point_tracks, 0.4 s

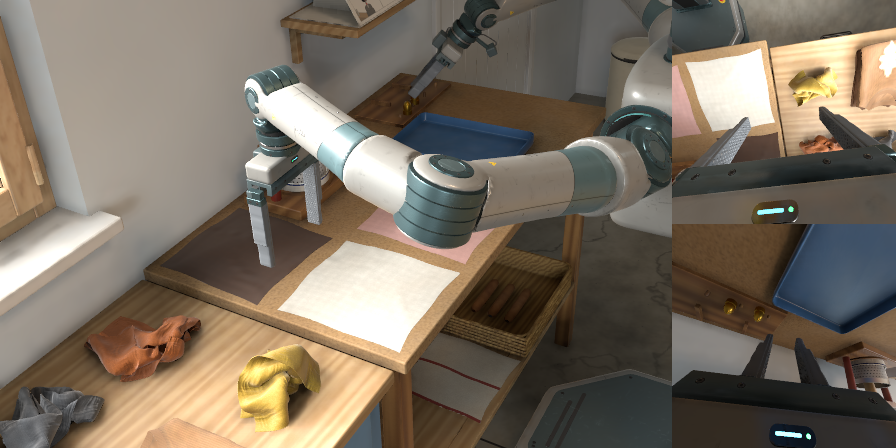R 203 -346 2136, -56 62 55, -20 54 -82, 41. L -73 21 1389, 8 84 54, -53 49 -69, 128. Base. Camera 990, -7 -84 -54
0: (444.7, 52.6, 2.070)
1: (416.2, 82.2, 2.161)
2: (413.3, 92.0, 2.111)
10: (283.0, 172.7, 1.325)
11: (264.7, 259.2, 1.338)
12: (315.1, 214.1, 1.441)
base: (0.000, 0.000, 0.000)

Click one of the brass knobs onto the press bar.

0: (440.9, 61.5, 2.156)
1: (412.9, 89.5, 2.245)
2: (410.6, 99.1, 2.195)
10: (283.2, 172.5, 1.325)
11: (264.9, 258.9, 1.338)
12: (315.3, 213.9, 1.441)
